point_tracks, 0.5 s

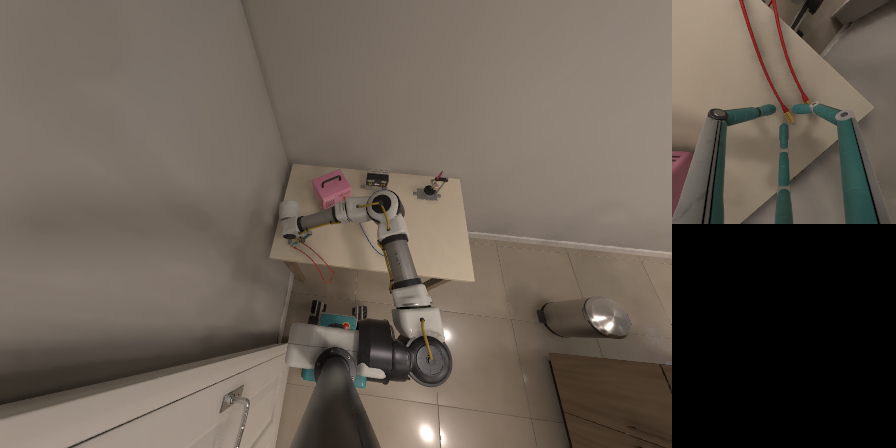R -184 74 1115, -3 41 91, -100 -1 -3, 29, tips 0 -21 199, 18 11 200, -18 10 200. Camera 1077, 0 -43 -90
0: (294.8, 228.5, 1.006)
1: (302.9, 237.9, 1.116)
2: (293.1, 237.8, 1.114)
3: (0.000, -0.021, 0.199)
4: (0.018, 0.011, 0.200)
5: (-0.018, 0.010, 0.200)

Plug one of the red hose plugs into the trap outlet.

0: (295.9, 230.0, 1.031)
1: (303.4, 239.1, 1.141)
2: (294.7, 239.1, 1.139)
3: (0.000, -0.018, 0.199)
4: (0.015, 0.009, 0.200)
5: (-0.015, 0.008, 0.200)
